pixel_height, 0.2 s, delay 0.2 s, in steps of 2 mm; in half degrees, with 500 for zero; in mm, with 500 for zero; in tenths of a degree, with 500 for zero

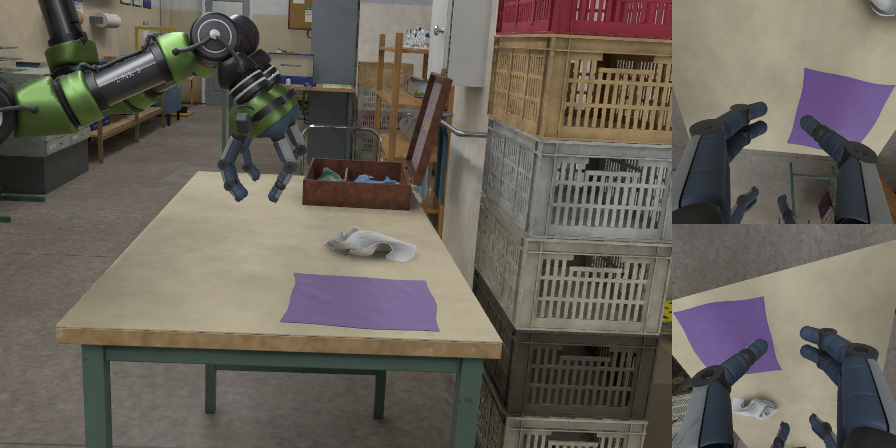R -112 235 1115, 0 100 0, -99 0 12, 35, tips 0 -27 146, 12 26 146, -12 25 146. L -105 233 1278, 0 100 0, 100 0 4, 36, tips 0 27 145, 12 -27 147, -12 -26 146. Base. Camera 1286, 1 25 97, 100 -5 0

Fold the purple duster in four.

R256215506500500500499t500499500i500499500m500500500 L269192507500500500499t500501500i500500500m500500500 B500500500
